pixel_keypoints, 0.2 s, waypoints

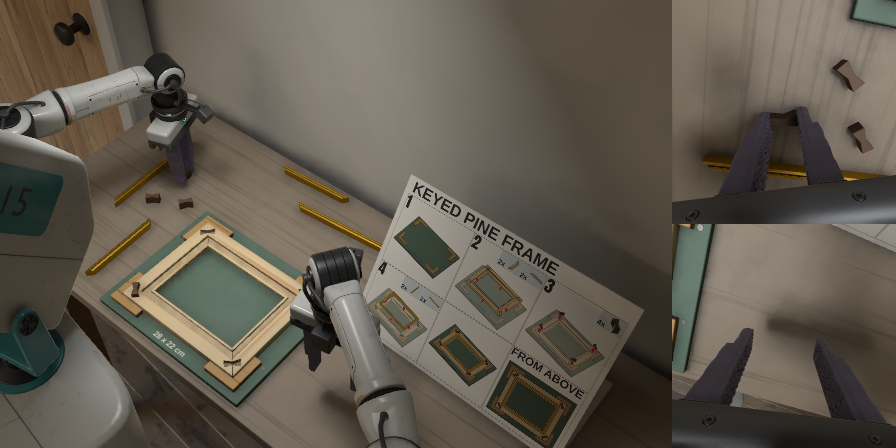R -1 237 1298, 1 66 75, 87 36 -32, 64. L -317 -108 1694, 1 66 75, -35 71 -62, 27. Base. Camera 2071, -1 -66 -75

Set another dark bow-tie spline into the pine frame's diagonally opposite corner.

L340358500346426505351416495 B500500500
